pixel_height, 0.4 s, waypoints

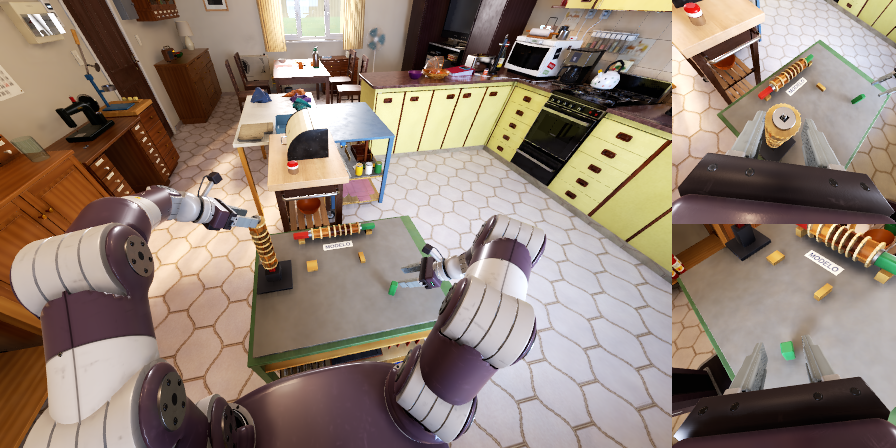R 242 693 431, -67 70 25, 35 0 94, 50. L -269 467 494, 49 70 52, 73 0 -68, 52. Base. Camera 834, 0 71 71, 100 0 0

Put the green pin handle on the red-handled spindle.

R403276141500500500500 L197245371500531500500 B500500500
